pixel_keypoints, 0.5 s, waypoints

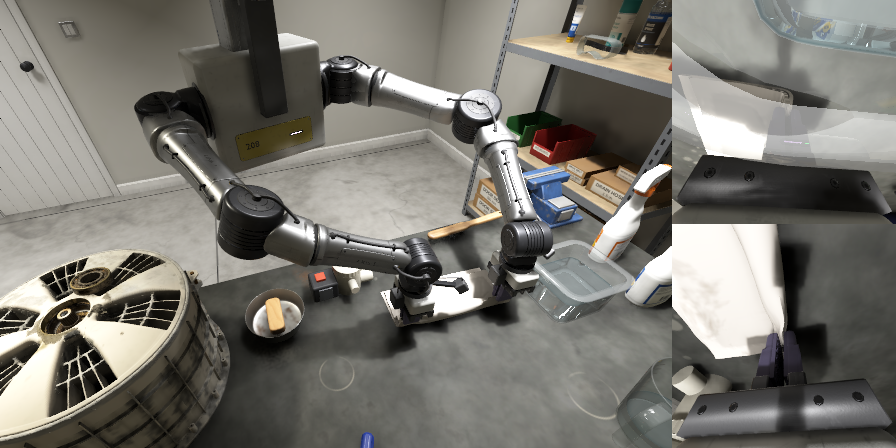R 169 209 757, 4 78 63, 23 60 -76, 5. L 399 165 792, 4 78 63, 23 60 -76, 4. Base. Camera 1468, -5 -78 -63

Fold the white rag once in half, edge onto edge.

R581597491570634506581664476 L683562492675628477662602507 B500500500
